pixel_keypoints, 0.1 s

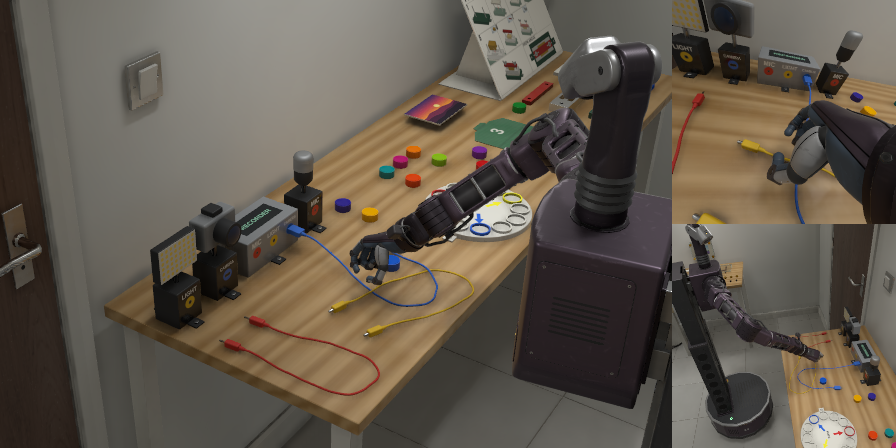R 48 102 1889, -38 90 22, -57 -42 71, 16, tips 14 19 90, 14 59 92, 6 37 62, -8 33 55, -18 33 50. Base. Camera 1128, 2 -85 -52

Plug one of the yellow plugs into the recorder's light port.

R546499501528591501516578500t500500500i500500500m500500501r500500500l500500500
